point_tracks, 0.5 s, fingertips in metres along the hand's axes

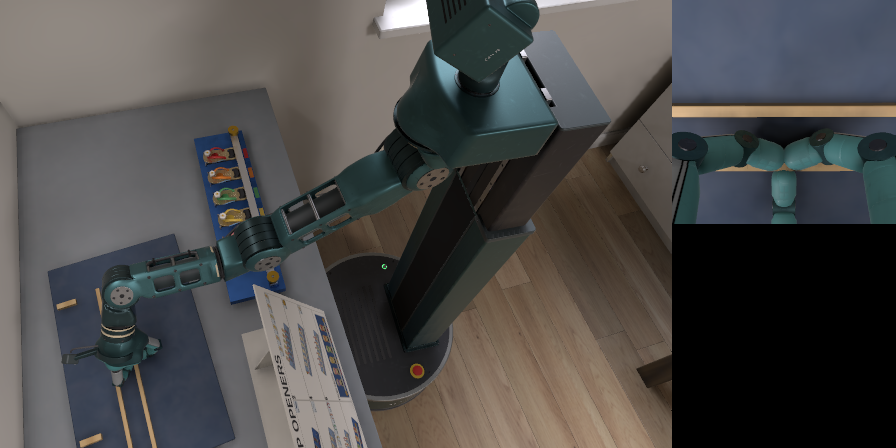R -435 291 1092, -15 51 85, 13 -84 53, 6, tips 0 -9 134, 8 5 134, -14 8 136. Base. Camera 1135, 9 -49 -87
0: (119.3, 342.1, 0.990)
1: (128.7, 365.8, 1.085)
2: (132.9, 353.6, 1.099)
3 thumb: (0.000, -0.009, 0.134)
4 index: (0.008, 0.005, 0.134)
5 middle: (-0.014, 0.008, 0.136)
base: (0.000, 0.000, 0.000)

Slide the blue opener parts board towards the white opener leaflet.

0: (116.7, 338.3, 0.972)
1: (125.9, 363.8, 1.066)
2: (130.9, 349.6, 1.082)
3 thumb: (0.000, -0.011, 0.134)
4 index: (0.009, 0.005, 0.134)
5 middle: (-0.016, 0.009, 0.136)
